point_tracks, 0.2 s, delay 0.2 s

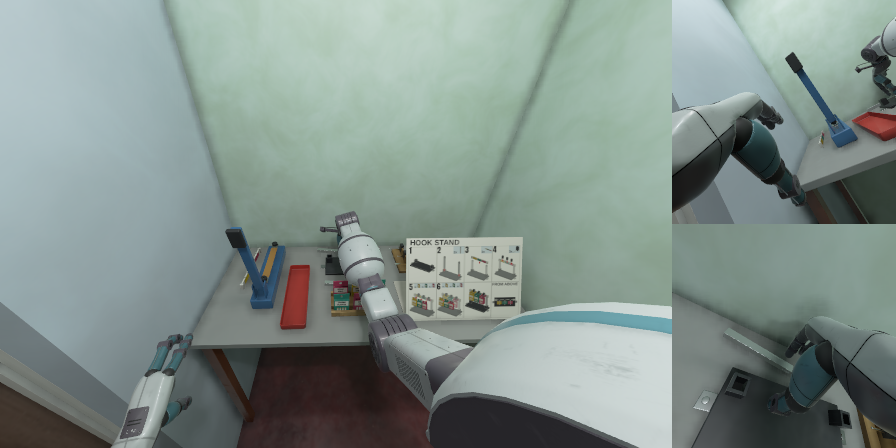R 36 129 1087, 0 87 50, 11 -50 86, 53, tips 21 8 153, 21 108 155, 9 54 93. L -367 356 544, -13 12 98, 11 99 -11, 119, tips 21 14 152, 30 -130 154, 6 -130 154. Base. Head -35 33. Camera 741, 0 -84 -54
0: (342.8, 228.4, 1.027)
1: (341.7, 254.1, 1.056)
2: (343.0, 245.1, 1.118)
3: (0.021, 0.008, 0.153)
4: (0.021, 0.108, 0.155)
5: (0.009, 0.054, 0.093)
10: (150.0, 402.7, 0.426)
11: (184.6, 400.5, 0.536)
12: (182.6, 339.8, 0.551)
13: (0.021, 0.014, 0.152)
14: (0.030, -0.130, 0.154)
15: (0.006, -0.130, 0.154)
base: (0.000, 0.000, 0.000)
head: (-0.609, 0.574)

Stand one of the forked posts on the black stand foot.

0: (343.0, 226.9, 1.033)
1: (341.9, 250.8, 1.075)
2: (343.3, 244.0, 1.120)
3: (0.021, 0.022, 0.153)
4: (0.021, 0.096, 0.155)
10: (150.0, 402.7, 0.426)
11: (184.6, 400.5, 0.536)
12: (182.5, 339.8, 0.551)
13: (0.021, 0.013, 0.152)
